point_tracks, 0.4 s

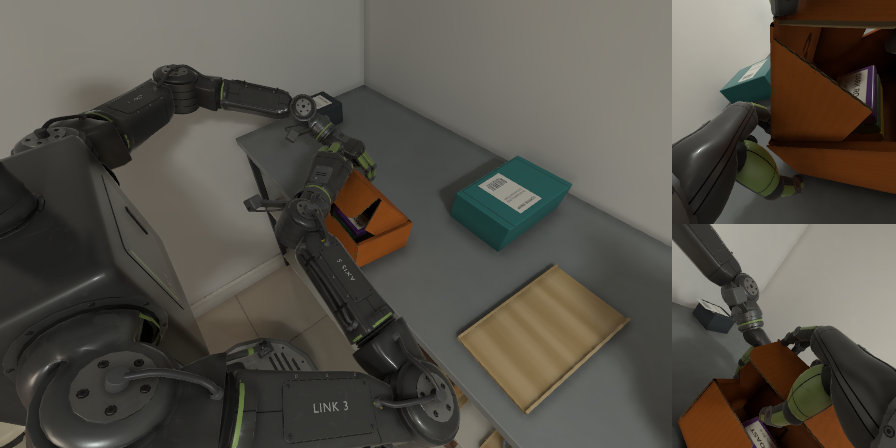R -9 -104 683, 23 1 97, 18 -98 -4, 85, tips 16 1 125, 28 103 123, 6 98 125, -10 40 66, -22 39 60. L 50 -115 827, 25 80 54, -87 -5 48, 59, tips 15 -11 124, 21 -87 125, 6 -83 126, -10 -40 66, -22 -39 60. Base. Camera 1428, -7 -65 -75
0: (314.9, 165.5, 0.566)
1: (326.9, 199.1, 0.685)
2: (335.2, 152.1, 0.681)
3: (0.016, 0.001, 0.125)
4: (0.028, 0.103, 0.123)
5: (0.006, 0.098, 0.125)
6: (-0.010, 0.040, 0.066)
7: (-0.022, 0.039, 0.060)
10: (343.2, 137.0, 0.762)
11: (340.6, 180.1, 0.846)
12: (367.5, 179.6, 0.808)
13: (0.015, -0.011, 0.124)
14: (0.021, -0.087, 0.125)
15: (0.006, -0.083, 0.126)
16: (-0.010, -0.040, 0.066)
17: (-0.022, -0.039, 0.060)
base: (0.000, 0.000, 0.000)

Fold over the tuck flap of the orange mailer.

0: (315.7, 165.5, 0.569)
1: (328.7, 194.2, 0.686)
2: (335.3, 161.3, 0.685)
3: (0.016, 0.017, 0.125)
4: (0.024, 0.086, 0.126)
5: (0.007, 0.088, 0.125)
6: (-0.010, 0.040, 0.061)
7: (-0.020, 0.039, 0.056)
10: (342.4, 137.5, 0.760)
11: (340.8, 180.5, 0.843)
12: (366.2, 180.3, 0.806)
14: (0.025, -0.078, 0.125)
15: (0.006, -0.082, 0.126)
17: (-0.021, -0.039, 0.059)
